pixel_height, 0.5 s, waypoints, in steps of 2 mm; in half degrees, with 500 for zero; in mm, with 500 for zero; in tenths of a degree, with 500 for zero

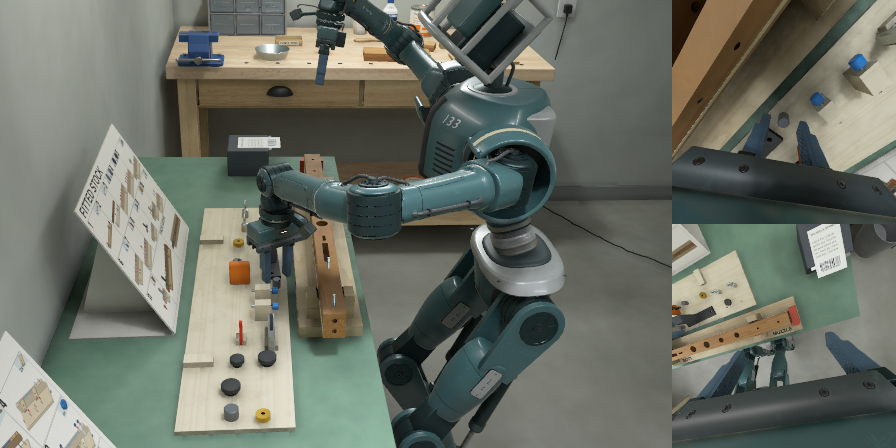R -20 568 1858, -14 98 -12, 2 13 99, 110. L -95 829 1355, -1 100 1, -82 0 -58, 37. Base. Camera 1733, 1 47 88, 100 -3 0

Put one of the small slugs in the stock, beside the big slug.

R320075582 L275277446500500500463 B500500500
